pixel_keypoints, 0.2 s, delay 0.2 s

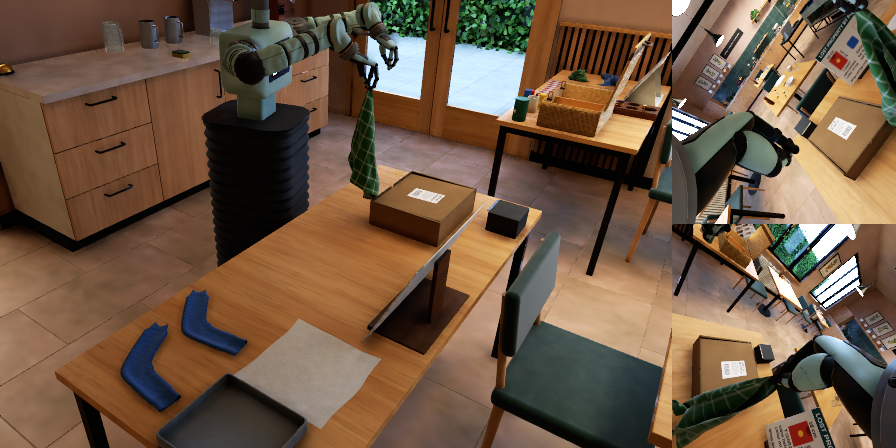R 104 -440 1721, 11 88 46, 99 -14 4, 0, tips 10 41 103, 17 34 103, 2 45 108. L 194 -570 1951, 11 88 46, -72 -25 65, 0, tips 12 -42 99, 21 -42 106, 3 -38 104. Base. Camera 968, 2 -87 -50

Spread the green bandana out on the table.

R528236499528294499534293499t507531480i497482488m503481489 L550213500550264500554264500t497503501i499501500m500498501 B500500500
